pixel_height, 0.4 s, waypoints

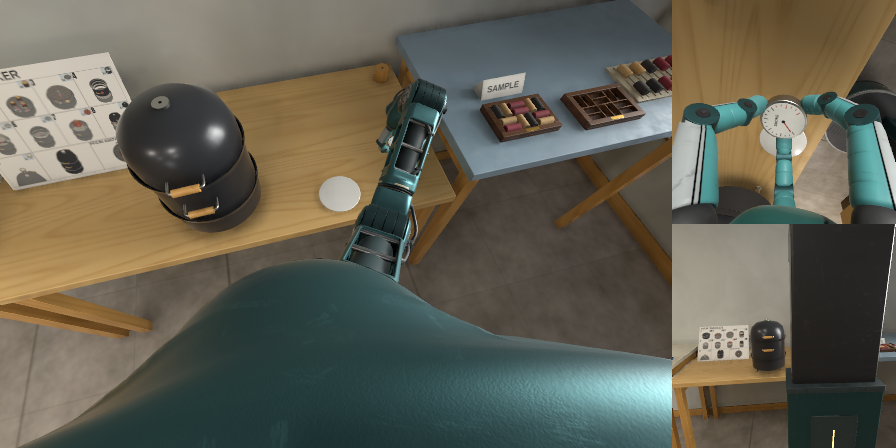R 160 630 553, -1 99 11, 0 11 -99, 40, tips 0 -28 151, 24 14 151, -25 15 151. Base. Camera 776, 0 89 45, 100 0 0

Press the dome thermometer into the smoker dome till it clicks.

R353117254500470500485t500532482i461480473m540477470 B500500500
